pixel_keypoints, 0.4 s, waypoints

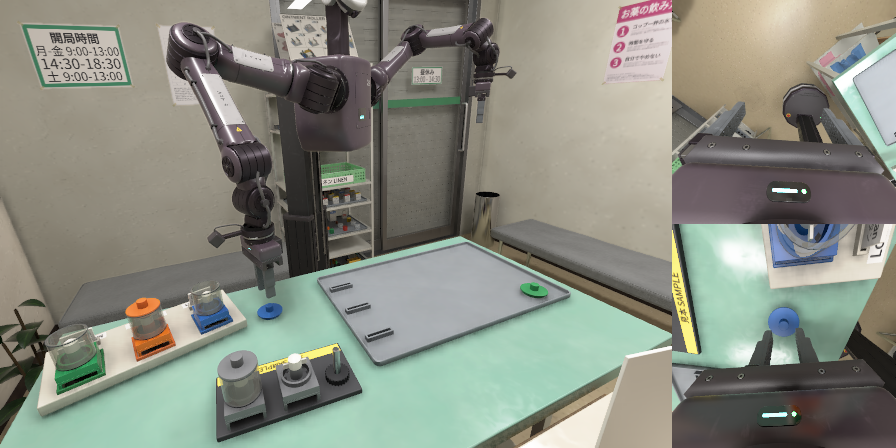R -158 145 729, 5 93 35, -59 -26 76, 32. L 524 -385 1178, 5 94 35, -38 34 -86, 110. Base. Camera 452, -5 -94 -35

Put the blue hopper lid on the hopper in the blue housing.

R426550525437627524428612522 L645289501 B500500500
